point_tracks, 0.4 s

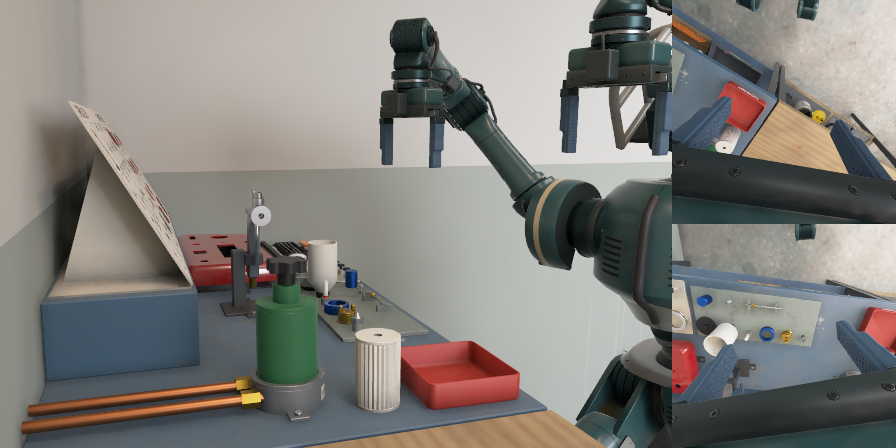R 130 -113 1115, 0 99 14, 60 11 -79, 110. L 348 -100 800, 0 99 14, 60 12 -79, 110. Base. Camera 1216, 0 -99 -15
0: (410.3, 89.0, 1.098)
1: (384.6, 157.4, 1.167)
2: (436.1, 159.9, 1.064)
10: (617.3, 45.7, 0.783)
11: (663.3, 144.6, 0.749)
12: (565.2, 142.8, 0.852)
base: (0.000, 0.000, 0.000)

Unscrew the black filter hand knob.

0: (409.4, 89.5, 1.096)
1: (383.9, 157.9, 1.165)
2: (435.4, 160.5, 1.063)
10: (616.6, 46.6, 0.781)
11: (662.7, 145.8, 0.747)
12: (564.5, 143.8, 0.850)
base: (0.088, 0.037, -0.173)
